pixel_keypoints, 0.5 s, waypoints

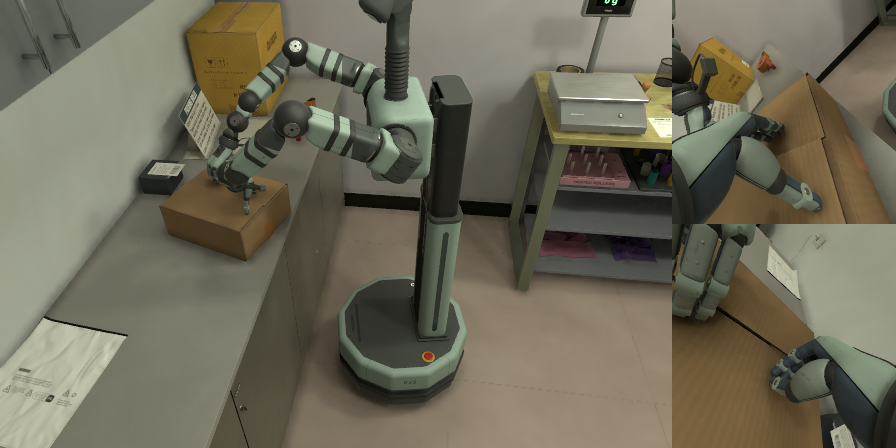R -374 -142 1685, 1 78 63, -73 44 -53, 0, tips 12 34 103, 18 45 105, 3 46 105, -10 48 102. L -267 -71 1593, 5 74 67, -4 67 -74, 81, tips 11 14 102, 18 -89 104, 4 -87 105, -11 -90 102. Base. Camera 1895, -4 -76 -64

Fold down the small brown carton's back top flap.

R381389503391433505383439502t500498501i500504501m501501501r500500500 L408420505413480509417452504t503494502i500499499m500497500r500500500 B500500500
